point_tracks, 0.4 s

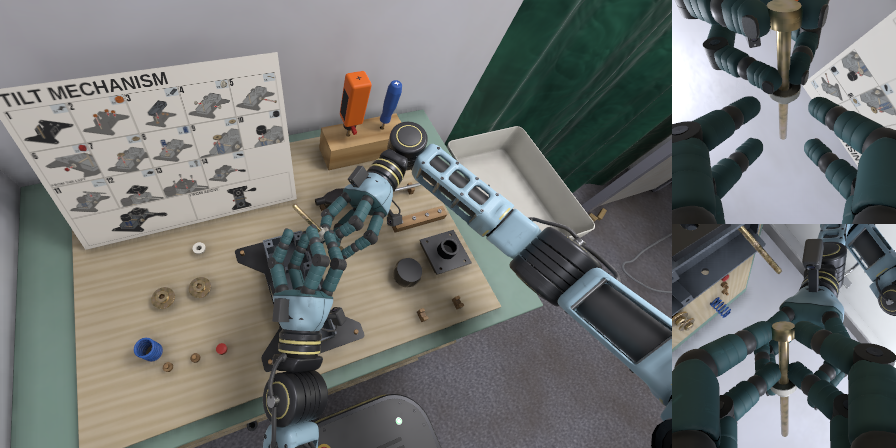R -1 31 585, -57 77 -27, 60 16 -79, 12, tips 19 -15 130, 19 14 130, -19 9 131, -19 -10 131. L -42 22 543, 6 -97 24, -76 11 64, 34, tips 19 25 131, 19 -25 131, -19 -25 131, -19 25 131. Base. Camera 692, 11 -47 -87
0: (374.4, 187.3, 0.618)
1: (328.6, 239.9, 0.598)
2: (340.4, 244.0, 0.573)
3: (0.019, -0.015, 0.130)
4: (0.019, 0.014, 0.130)
5: (-0.019, 0.009, 0.131)
6: (-0.019, -0.010, 0.131)
10: (300.7, 319.6, 0.514)
11: (295.0, 239.1, 0.560)
12: (320.2, 236.1, 0.525)
13: (0.019, 0.025, 0.131)
14: (0.019, -0.025, 0.131)
15: (-0.019, -0.025, 0.131)
16: (-0.019, 0.025, 0.131)
base: (0.000, 0.000, 0.000)

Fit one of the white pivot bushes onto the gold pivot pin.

0: (374.4, 187.0, 0.619)
1: (330.7, 240.3, 0.594)
2: (338.0, 242.9, 0.578)
3: (0.019, -0.006, 0.127)
4: (0.019, -0.001, 0.124)
5: (-0.019, -0.004, 0.126)
6: (-0.019, 0.007, 0.123)
10: (300.5, 325.6, 0.513)
11: (294.7, 244.3, 0.558)
12: (319.9, 241.7, 0.523)
15: (-0.019, -0.024, 0.131)
